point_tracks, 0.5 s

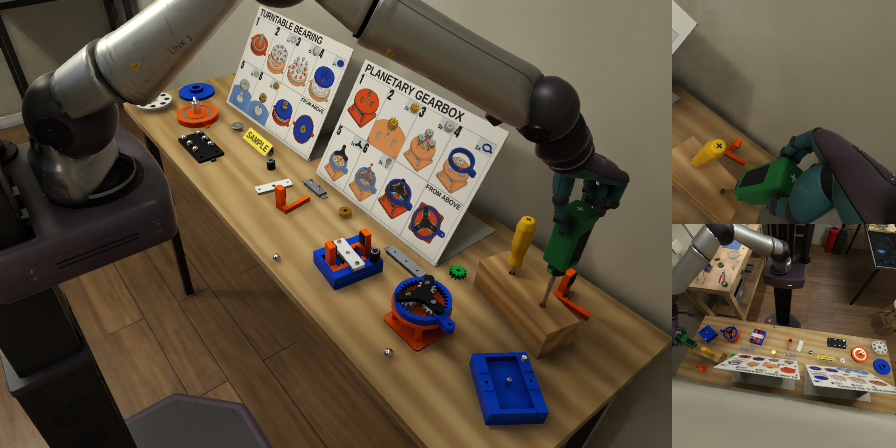R 360 -7 790, 11 85 52, 85 -35 39, 36, tips 15 19 124, 24 70 125, 5 71 125, -10 43 56, -22 42 51. Base. Camera 762, 0 -77 -64
0: (586.4, 144.3, 0.728)
1: (562.6, 224.8, 0.780)
2: (587.8, 211.8, 0.801)
3: (0.015, 0.019, 0.124)
4: (0.024, 0.070, 0.125)
5: (0.005, 0.071, 0.125)
6: (-0.010, 0.043, 0.056)
7: (-0.022, 0.042, 0.051)
base: (0.000, 0.000, 0.000)

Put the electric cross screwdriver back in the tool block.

0: (575.7, 171.2, 0.758)
1: (556.8, 245.2, 0.813)
2: (574.8, 235.6, 0.829)
3: (0.016, 0.051, 0.114)
4: (0.022, 0.054, 0.120)
5: (0.005, 0.055, 0.119)
6: (-0.010, 0.042, 0.056)
7: (-0.021, 0.041, 0.052)
